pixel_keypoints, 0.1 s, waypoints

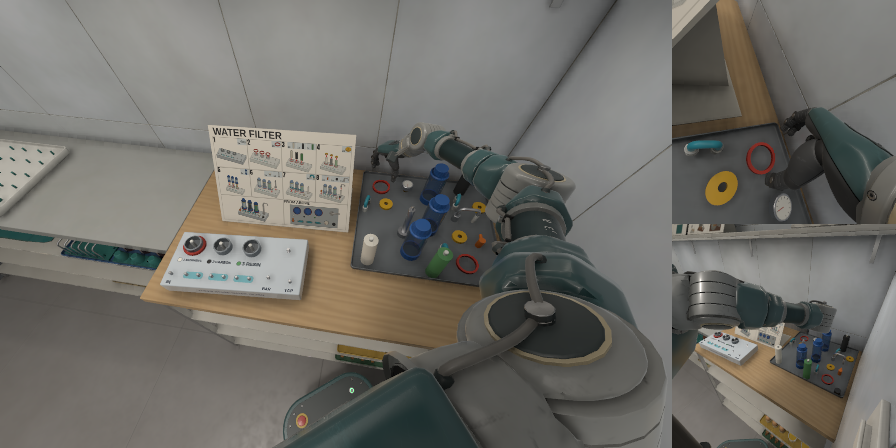R 163 -180 890, 0 55 83, -59 -67 45, 72, tips 15 3 125, 23 90 126, 6 90 125, -10 40 66, -22 39 59. Base. Head -27 56. Camera 725, 0 -56 -83

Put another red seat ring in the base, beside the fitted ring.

R550393544555446539536420541t500500500i500500500m500500500r500500500l500500500 E500500
